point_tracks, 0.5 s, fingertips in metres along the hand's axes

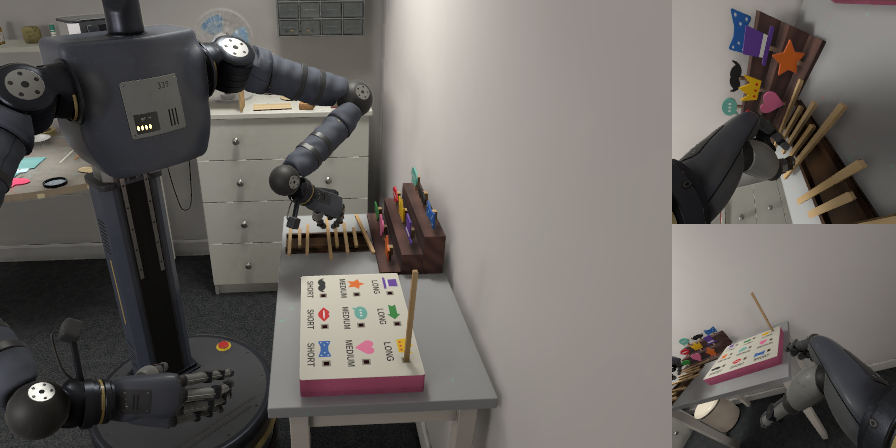R -224 234 844, 30 2 95, 95 5 -30, 96, tips 15 -12 123, 21 106 124, 4 106 125, -13 107 122, -28 104 102. L -19 3 1420, -2 49 87, -100 3 -4, 3, tips 15 -33 125, 16 -60 126, 6 -44 74, -10 -40 66, -21 -39 60. Base. Camera 719, -1 -89 -46
0: (143.8, 392.9, 0.730)
1: (161.2, 366.6, 0.862)
2: (225.4, 376.7, 0.826)
3 thumb: (0.015, -0.012, 0.123)
4 index: (0.021, 0.106, 0.124)
5 middle: (0.004, 0.106, 0.125)
6 ring: (-0.013, 0.107, 0.122)
7 little: (-0.028, 0.104, 0.102)
10: (328.1, 200.4, 1.316)
11: (323.4, 224.2, 1.420)
12: (332.1, 223.9, 1.421)
13 thumb: (0.015, -0.033, 0.125)
14 index: (0.016, -0.060, 0.126)
15 middle: (0.006, -0.044, 0.074)
16 ring: (-0.010, -0.040, 0.066)
17 little: (-0.021, -0.039, 0.060)
base: (0.000, 0.000, 0.000)

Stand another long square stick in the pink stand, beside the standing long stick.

10: (327.2, 205.7, 1.326)
11: (322.6, 227.9, 1.431)
12: (331.2, 227.6, 1.432)
13 thumb: (0.015, -0.034, 0.125)
14 index: (0.016, -0.059, 0.126)
15 middle: (0.006, -0.044, 0.075)
